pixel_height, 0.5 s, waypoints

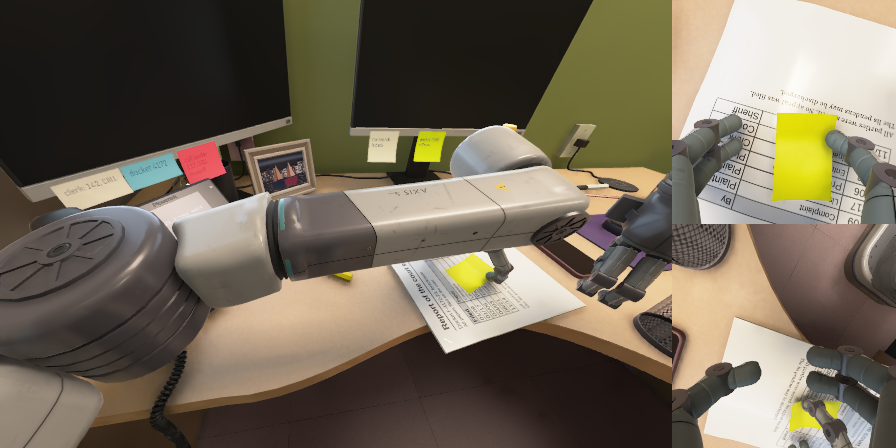R 398 254 213, 0 100 1, -76 0 -65, 35, tips 0 -27 130, 12 25 130, -12 25 131. L 279 307 314, 37 90 25, 51 3 -86, 74, tips 0 46 145, 12 -45 146, -12 -45 146. Head -6 8. Camera 340, 3 60 80, 100 -5 0

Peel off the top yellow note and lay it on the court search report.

R593284086500500500501t500500500i500500500m500501500 L469256036500500500504t500501498i500497501m500498502
